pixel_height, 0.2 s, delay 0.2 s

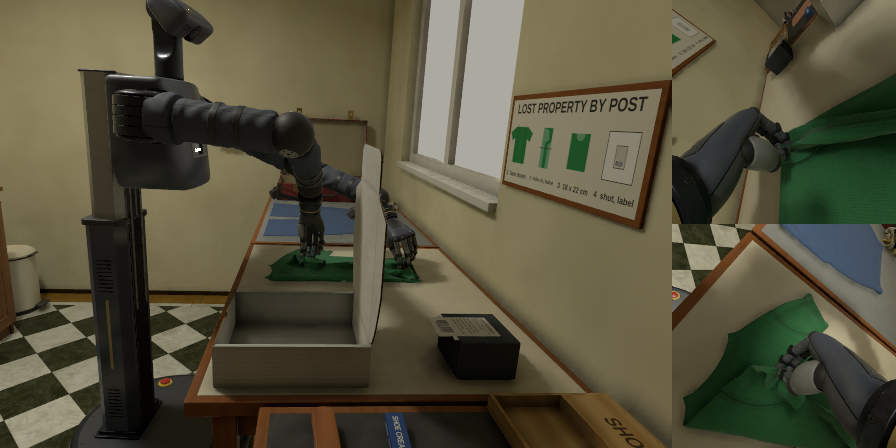R -77 397 1246, -1 95 -31, 4 31 95, 0, tips 15 49 121, 22 57 126, 5 55 126, -12 49 122, -28 51 109. L 208 401 1216, 25 96 -14, -29 21 94, 0, tips 14 -46 122, 23 -55 126, 3 -55 126, -13 -47 122, -28 -49 109. Base. Camera 442, 1 23 97, 100 -5 0

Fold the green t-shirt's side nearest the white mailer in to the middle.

R303252056t505526484i498476489m500489494r500501500l500500500 L401262049499498498501t503488495i498514494m501506496r500500500l500500500 B500500500
